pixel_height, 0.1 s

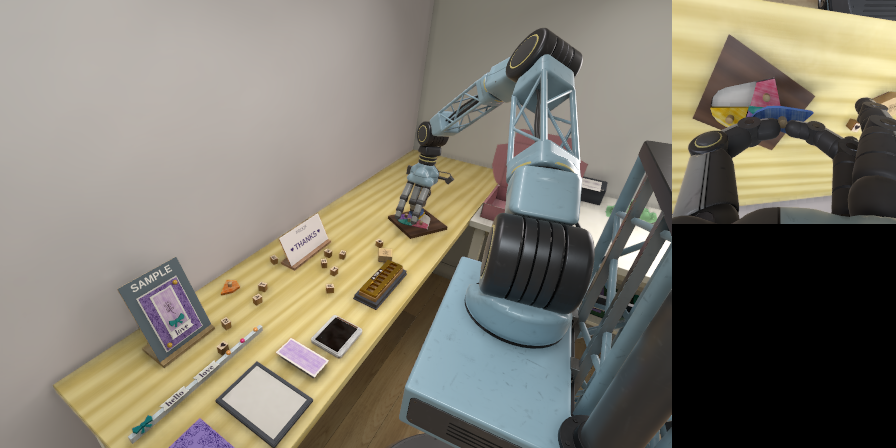R 318 679 1221, -7 99 -11, -55 -13 -83, 5, tips 0 -17 158, 30 100 174, 0 12 160, -30 101 173. Camera 765, 2 52 85, 100 -3 0

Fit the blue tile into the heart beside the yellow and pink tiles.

R424205080501470500495t500504498i500500500m500494497r500500500
